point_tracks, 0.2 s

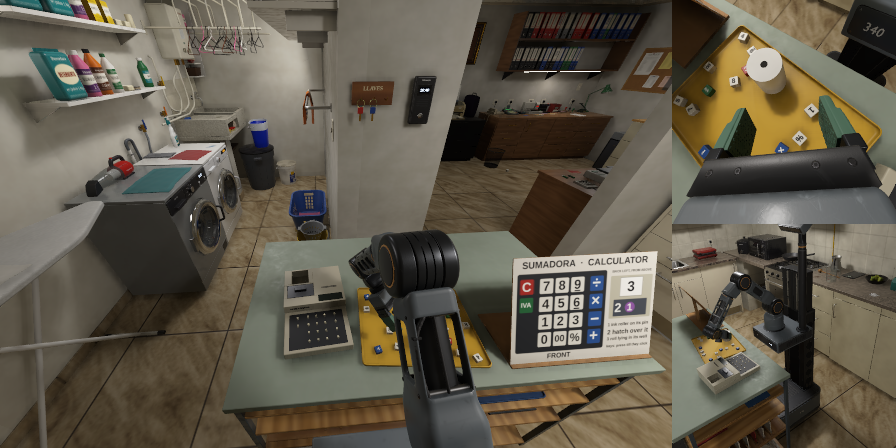R 193 268 681, 58 81 -7, -66 42 -62, 78. Base. Camera 702, 0 -82 -57
0: (376.9, 281.2, 0.689)
1: (409.3, 304.5, 0.712)
2: (392.9, 327.2, 0.651)
base: (0.000, 0.000, 0.000)

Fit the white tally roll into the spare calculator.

0: (394.7, 287.4, 0.700)
1: (430.6, 313.7, 0.694)
2: (410.9, 334.2, 0.642)
